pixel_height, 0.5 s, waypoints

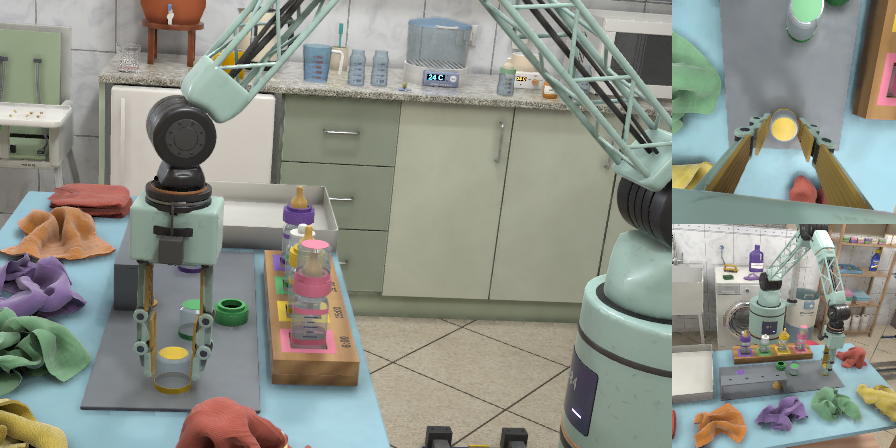R -186 635 1261, 0 100 0, 100 0 0, 53. Base. Camera 683, 2 31 95, 100 -8 0

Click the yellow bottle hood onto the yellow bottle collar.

R176344070500497500497 B500500500
